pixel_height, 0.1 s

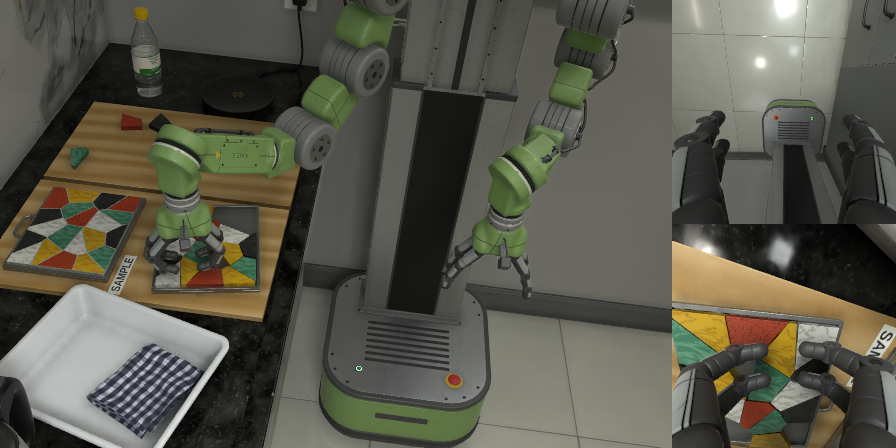R -205 943 937, 0 100 0, -98 0 -22, 29, tips 18 -23 130, 18 23 130, -18 23 130, -18 -23 131. L 345 952 942, 0 100 0, -99 0 11, 126, tips 18 74 147, 18 -74 147, -18 -74 147, -18 74 147. Base. Camera 978, 4 66 75, 100 -7 0

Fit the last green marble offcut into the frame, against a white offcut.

R183257045500500500503t500497500i500503500m500503500r500497500 L485280026 B500500500
